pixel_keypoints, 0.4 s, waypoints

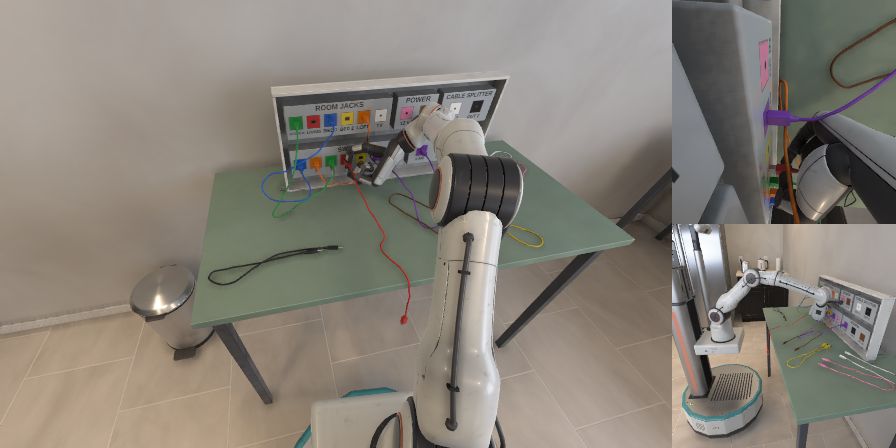R 28 -193 889, -95 -13 30, 5 85 52, 0, tips 20 53 154, 26 80 158, 9 65 88, -15 61 79, -32 60 71. Base. Camera 583, 0 -72 -70

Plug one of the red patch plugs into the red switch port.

R545412501508404501508413501t509532480i508468477m500500500r500501499l501499501 B500500500
